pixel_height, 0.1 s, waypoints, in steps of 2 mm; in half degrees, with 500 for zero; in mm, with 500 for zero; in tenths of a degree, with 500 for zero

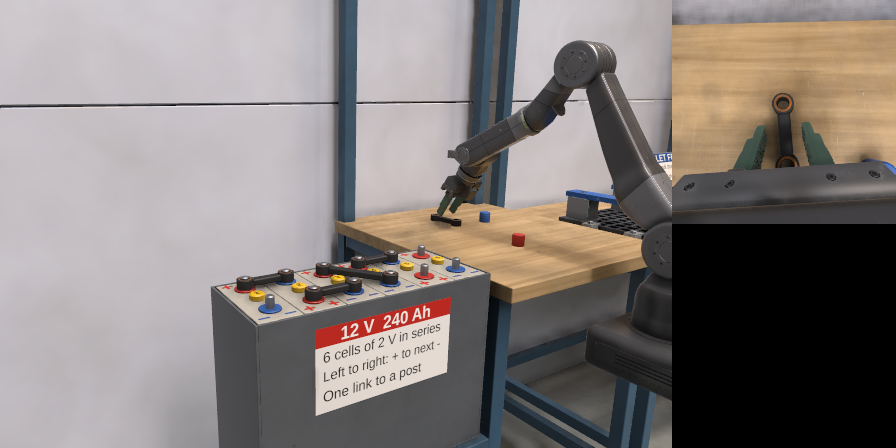R 334 345 1626, -31 84 44, 81 -1 59, 42. Base. Camera 1236, 0 23 97, 100 0 0

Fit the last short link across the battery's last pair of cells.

R445212440500500502500 B500500499
